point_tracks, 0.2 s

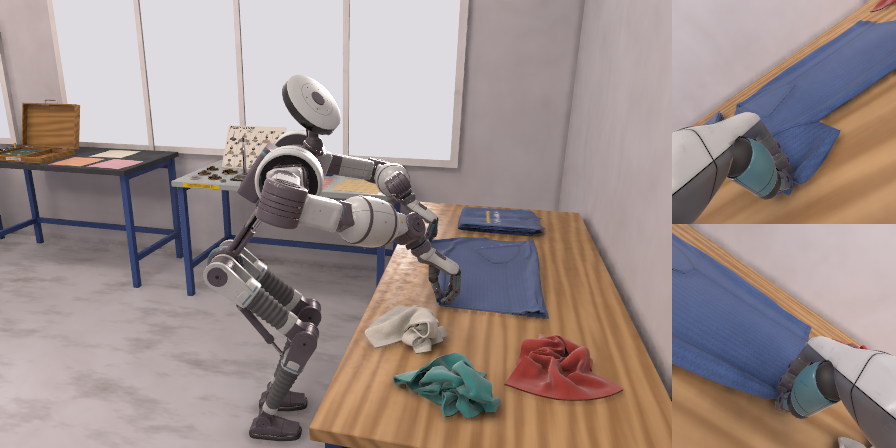R 336 229 1757, 0 95 32, 97 8 -24, 0, tips 21 50 154, 30 67 155, 6 65 154. L 352 71 2234, 0 95 31, -97 -8 24, 0, tips 20 -47 154, 30 -62 155, 7 -60 153. Base. Camera 1587, 0 -95 -31
0: (443.8, 260.3, 1.718)
1: (438.2, 295.1, 1.759)
2: (444.6, 295.8, 1.754)
3: (0.021, 0.050, 0.154)
4: (0.030, 0.067, 0.155)
5: (0.006, 0.065, 0.154)
10: (424.3, 212.0, 2.197)
11: (420.2, 240.4, 2.237)
12: (425.2, 240.8, 2.232)
13: (0.020, -0.047, 0.154)
14: (0.030, -0.062, 0.155)
15: (0.007, -0.060, 0.153)
base: (0.000, 0.000, 0.000)

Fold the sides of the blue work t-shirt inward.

0: (443.9, 259.7, 1.717)
1: (438.2, 294.5, 1.758)
2: (444.6, 295.3, 1.754)
3: (0.026, 0.087, 0.136)
4: (0.029, 0.042, 0.143)
5: (0.007, 0.054, 0.148)
10: (425.0, 209.1, 2.193)
11: (420.9, 237.6, 2.233)
12: (425.9, 238.0, 2.228)
13: (0.026, -0.084, 0.137)
14: (0.028, -0.037, 0.143)
15: (0.007, -0.052, 0.149)
